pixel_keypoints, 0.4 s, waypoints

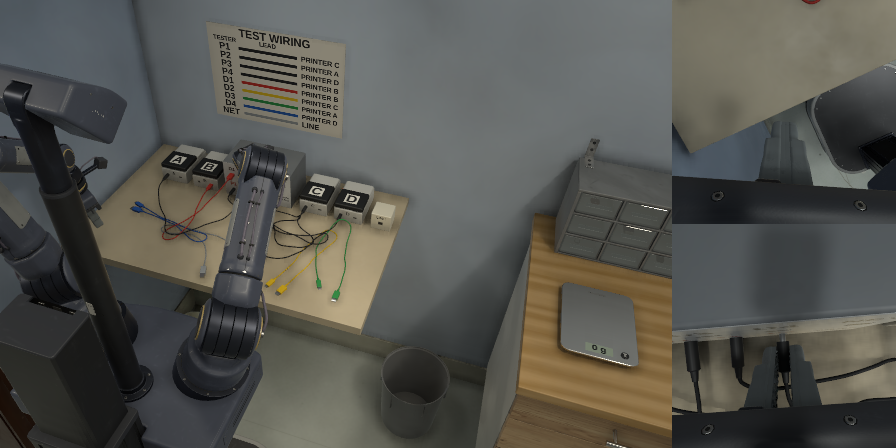R -210 -75 1704, 10 44 89, 95 22 -22, 10. L -618 -6 1462, 12 64 76, 67 51 -54, 0. Base. Camera 1116, 3 -75 -66

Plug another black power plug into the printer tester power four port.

R423428505429457505435459506 L240448500 B500500500
